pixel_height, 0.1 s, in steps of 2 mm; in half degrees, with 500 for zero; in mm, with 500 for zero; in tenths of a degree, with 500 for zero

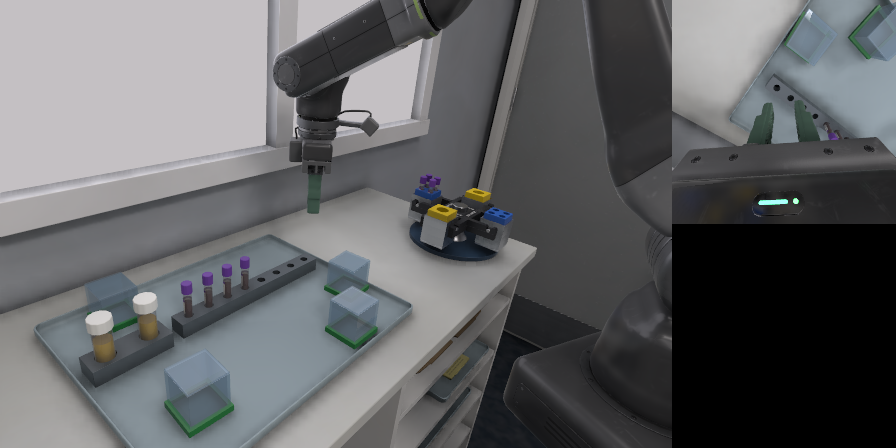R -16 290 712, 1 100 0, 6 0 -100, 25. Base. Camera 1264, 3 42 91, 100 -8 0

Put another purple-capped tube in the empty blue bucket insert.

R288212483500500500500 B500500500
